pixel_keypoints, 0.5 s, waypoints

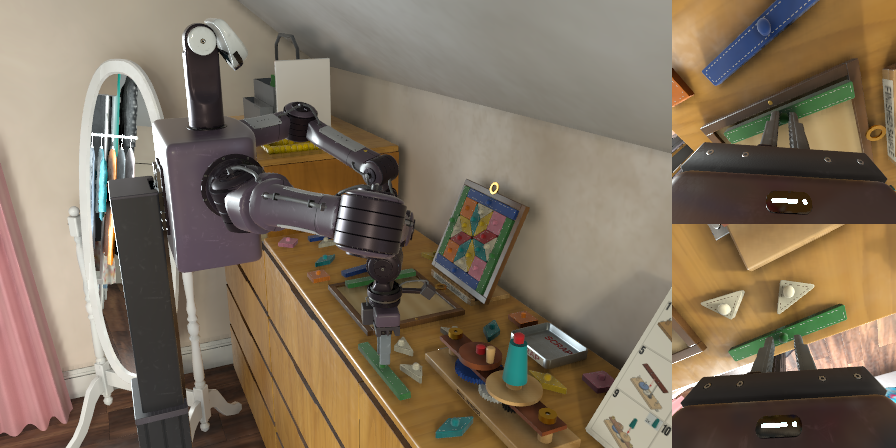R 98 267 1232, 1 94 35, 6 35 -94, 28. L 122 128 1614, 2 94 35, 99 3 -14, 14. Base. Camera 1759, -2 -94 -35

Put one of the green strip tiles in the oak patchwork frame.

R547614500545682500548701500 L545510504548570504541570503 B500500500
